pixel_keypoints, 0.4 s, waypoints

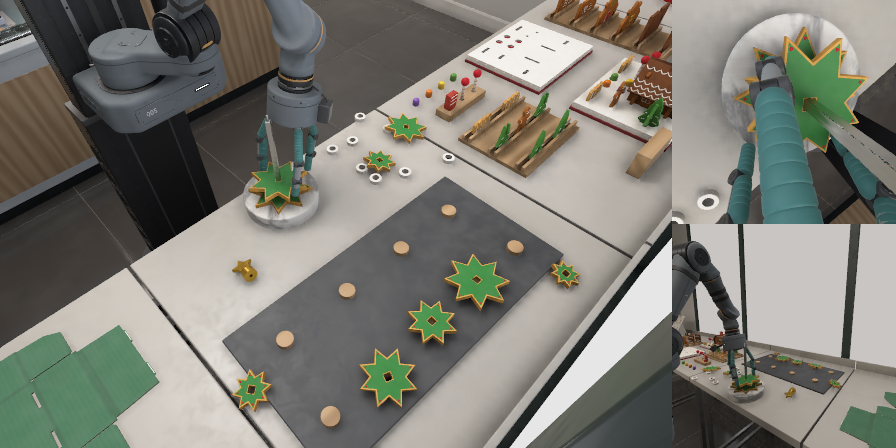R -99 -102 959, -13 75 65, -67 42 -61, 96. Base. Camera 725, -3 -64 -77

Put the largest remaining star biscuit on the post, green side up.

R457350502474411505430442498 B500500500
